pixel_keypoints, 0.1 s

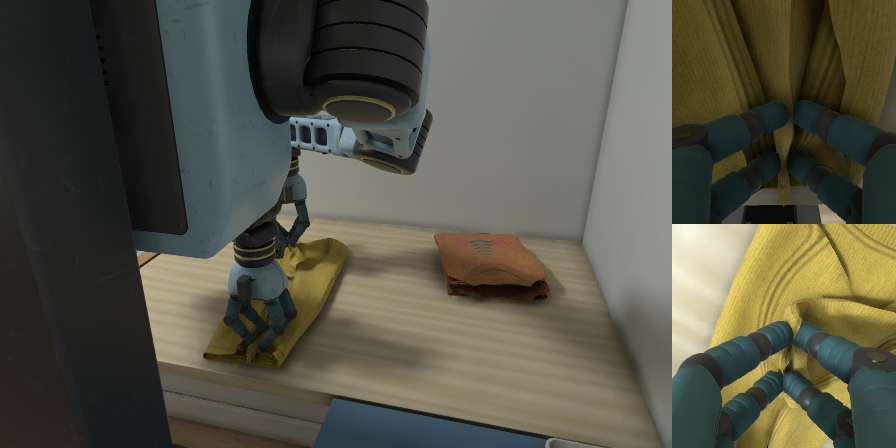R -99 25 992, 1 93 38, 97 -11 22, 0, tips 20 -1 129, 19 11 133, -19 6 132, -19 -7 132. L -115 175 764, 2 92 38, 95 10 -29, 0, tips 19 11 127, 19 -5 125, -19 -8 127, -19 9 127. Base. Camera 465, -2 -93 -38

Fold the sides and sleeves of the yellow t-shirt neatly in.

R448433500446518500456516500t498525482i500455462m500458463r500542463 L419563501437667498415661505t500508505i500484507m500488505r500511505 B500500500
